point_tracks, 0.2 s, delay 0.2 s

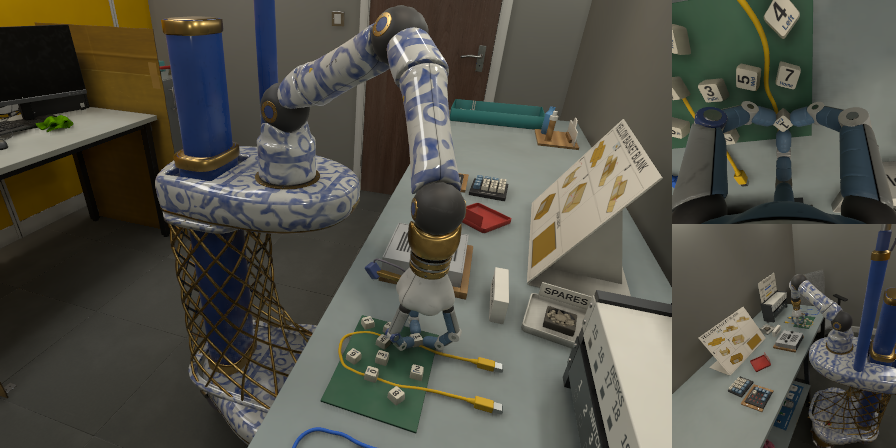R 137 198 719, -2 87 48, 85 -24 48, 18, tips 0 -18 132, 14 8 133, -15 8 132. Base. Camera 521, 2 -88 -48
0: (425.3, 283.0, 0.661)
1: (407.7, 344.6, 0.710)
2: (424.8, 336.1, 0.728)
3: (0.000, -0.018, 0.132)
4: (0.014, 0.008, 0.133)
5: (-0.015, 0.008, 0.132)
base: (0.000, 0.000, 0.000)

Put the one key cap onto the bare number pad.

0: (425.5, 281.5, 0.660)
1: (411.2, 341.6, 0.712)
2: (421.8, 336.4, 0.724)
3: (0.000, -0.018, 0.131)
4: (0.012, 0.007, 0.131)
5: (-0.012, 0.007, 0.131)
